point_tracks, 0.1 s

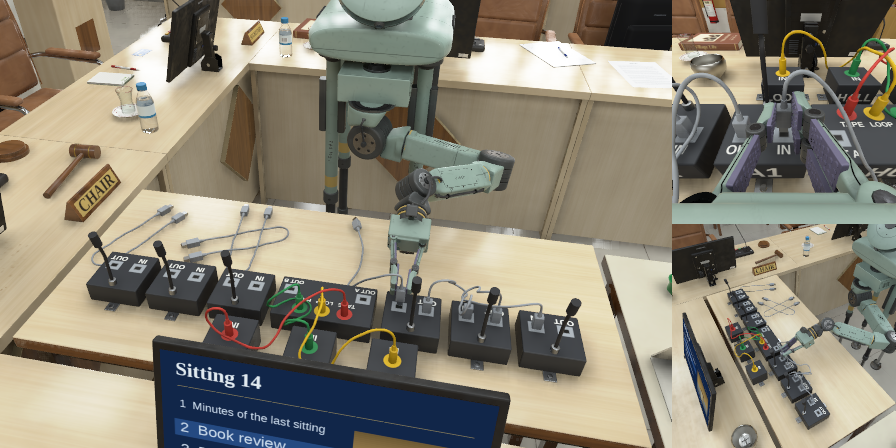R 129 116 1072, -19 80 -58, -98 -13 15, 17. Base. Camera 827, 1 -80 -60
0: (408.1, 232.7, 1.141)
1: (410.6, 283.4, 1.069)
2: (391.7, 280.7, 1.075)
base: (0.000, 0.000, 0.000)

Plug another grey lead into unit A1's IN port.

0: (408.1, 232.7, 1.141)
1: (406.3, 282.8, 1.071)
2: (395.9, 281.3, 1.074)
